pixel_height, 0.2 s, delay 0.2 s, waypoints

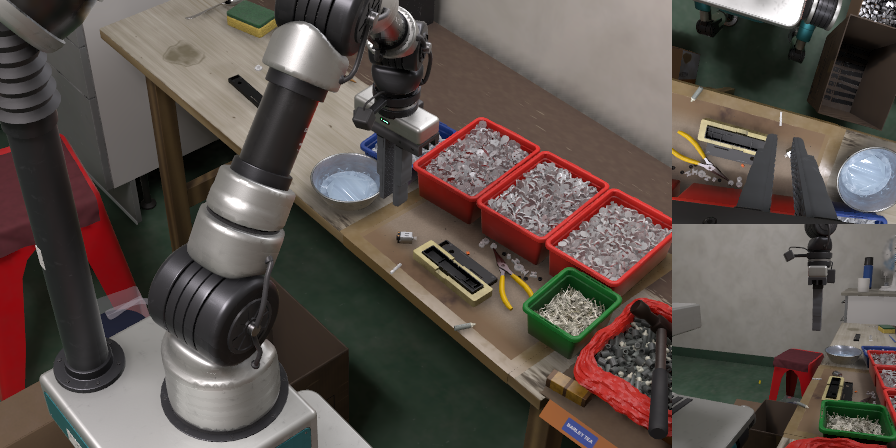R 75 1136 1314, 0 100 0, -72 0 70, 16. Camera 1304, -1 67 74, 100 1 0

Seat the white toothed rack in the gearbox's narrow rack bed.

R396245053500493500500
